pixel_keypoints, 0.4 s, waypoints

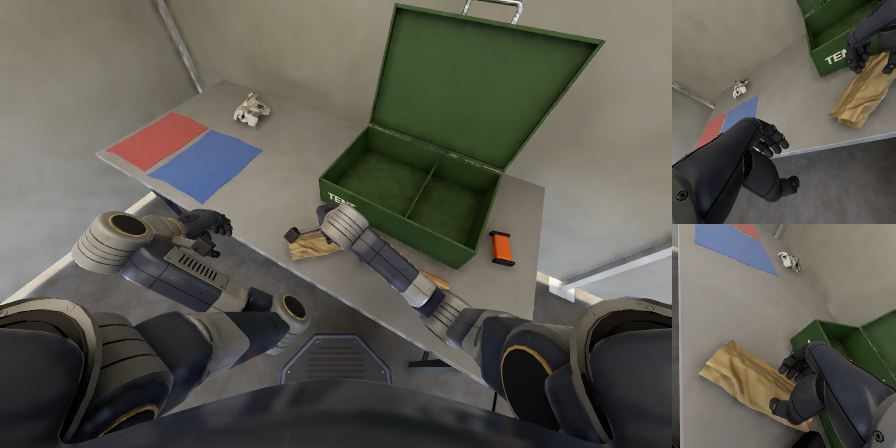R -27 25 650, 0 54 84, -25 -82 52, 37, tips 15 21 124, 21 73 126, 4 73 125, -13 74 121, -28 76 110. L -283 45 553, 0 54 84, -15 83 -54, 43, tips 15 -18 124, 21 -76 125, 4 -76 125, -13 -77 121, -28 -79 110. Base. Head 0 57. Camera 648, 0 -54 -84

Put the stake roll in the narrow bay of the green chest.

R488479516493531508487498521t500489500i500510500m500510500r500510500l501509500 L360484500379545497391508504t500499500i500500500m500500500l500501500 B500500500 E501500
